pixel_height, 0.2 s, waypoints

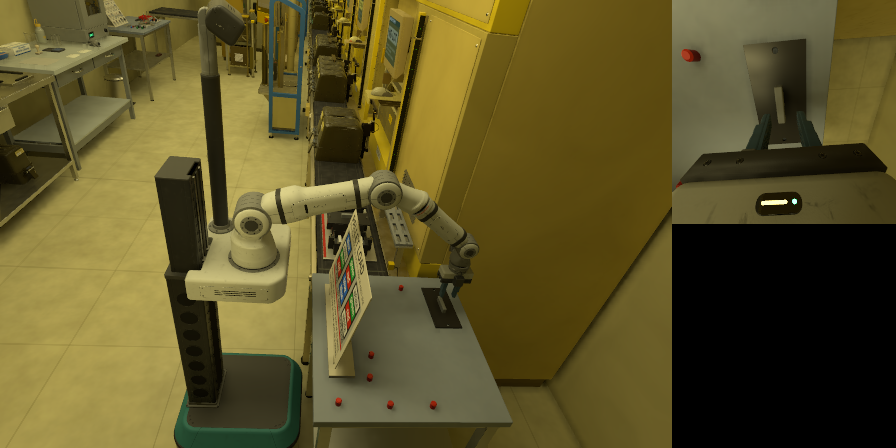R 517 971 1037, -1 100 0, 100 1 8, 36. Base. Camera 1048, 6 56 83, 99 -10 0

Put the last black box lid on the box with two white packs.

R442301027500499500500 B500500500
